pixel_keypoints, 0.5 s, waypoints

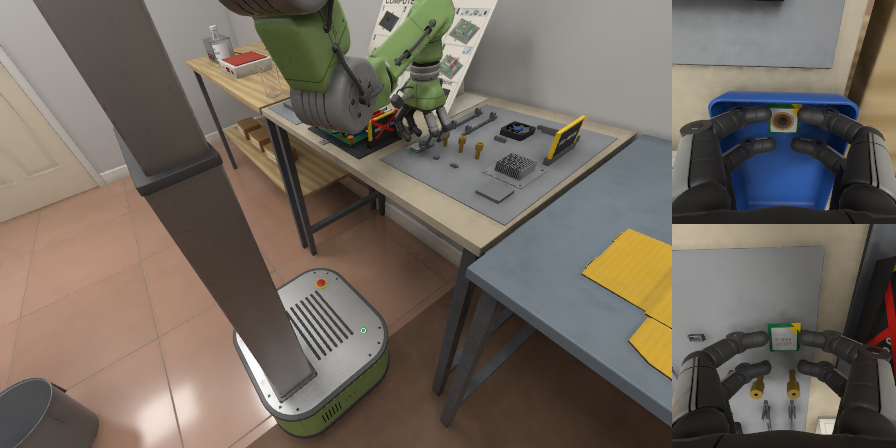R 206 -200 739, 12 74 66, -58 -49 66, 29, tips 18 -23 131, 18 22 130, -18 22 131, -18 -22 131. L -5 -529 1173, 13 74 66, -56 -50 66, 25, tips 18 20 130, 18 -20 130, -18 -16 129, -18 16 129. Base. Camera 1193, -13 -74 -66

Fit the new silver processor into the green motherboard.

R586309510588386513576378506t500500500i500500500m500500500r500500500 L492230480493281485501286478t500504500i500496500m500492501r500508501 B500500500
